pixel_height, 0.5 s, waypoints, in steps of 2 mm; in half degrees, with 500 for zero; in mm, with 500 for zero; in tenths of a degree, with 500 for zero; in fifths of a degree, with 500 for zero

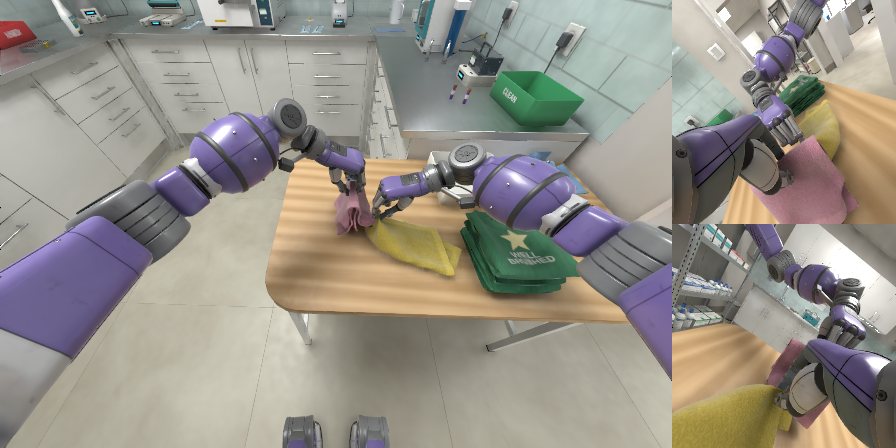R 111 438 376, -35 94 0, -94 -35 0, 0, tips 15 39 123, 17 56 125, 7 45 63, -10 43 56. L 40 389 411, 19 98 5, -98 19 4, 0, tips 15 -37 123, 16 -58 125, 6 -45 62, -10 -43 56. Base. Head 0 52. Camera 1308, 0 78 62, 100 0 0

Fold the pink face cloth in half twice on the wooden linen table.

R378213437500500501500t501511496i502488495m500499501r500500500 L352188465501499498500t501489496i502511496m500501501r500501501 B500500500
